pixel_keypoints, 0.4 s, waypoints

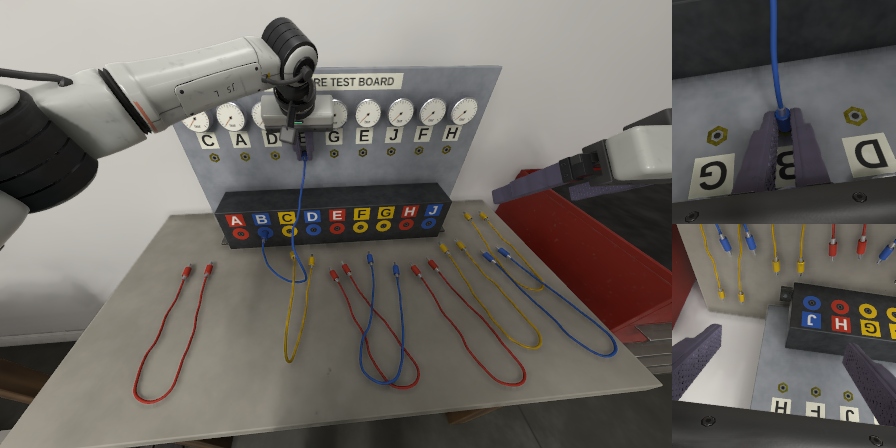R 342 -51 374, -4 14 99, -100 5 -5, 128. L -79 -175 561, -6 23 97, -100 5 -7, 14. Base. Head -4 42. Camera 487, 0 -75 -66

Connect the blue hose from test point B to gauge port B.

R795410522741451515658456515 L462350507463394508472393507 B501500500 E499500
